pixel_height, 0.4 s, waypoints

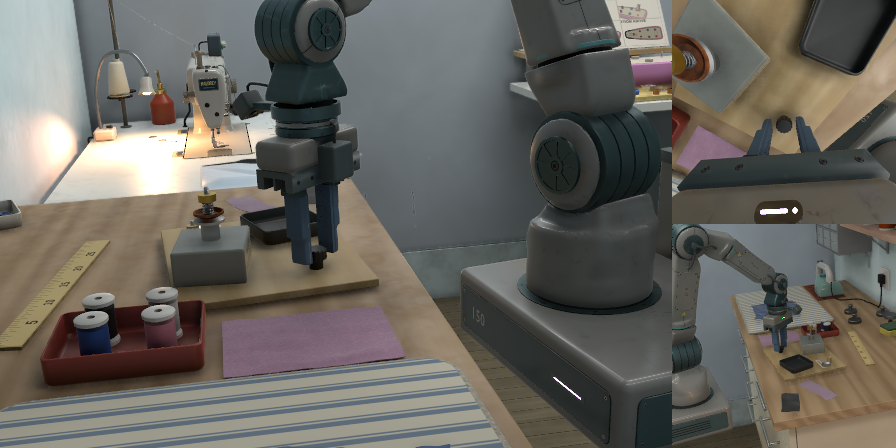R -36 275 814, 1 100 0, 61 -1 79, 33. Camera 310, -1 30 96, 100 5 0

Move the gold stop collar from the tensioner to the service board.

R311216068490551502500
